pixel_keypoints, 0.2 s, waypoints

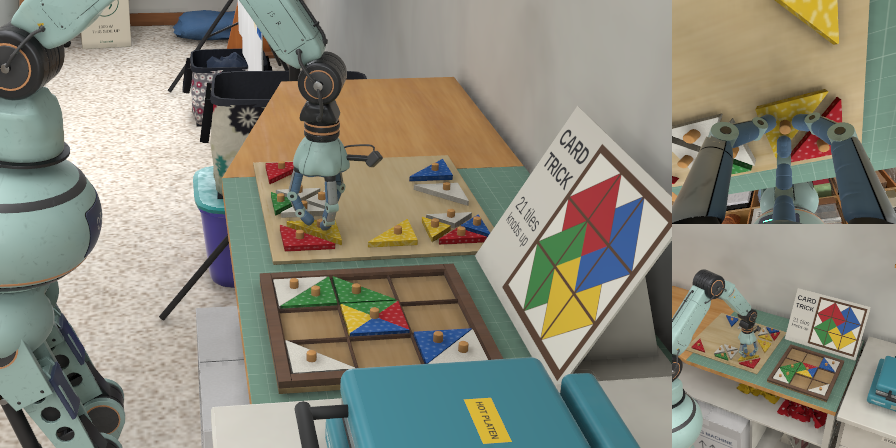R -27 -11 1938, -2 91 42, -60 33 -73, 22, tips 0 -19 147, 17 10 147, -16 9 147. Base. Camera 842, 2 -91 -42

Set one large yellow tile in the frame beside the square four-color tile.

R485394500489486498478495502t500504500i495497500m505497500 B500500500
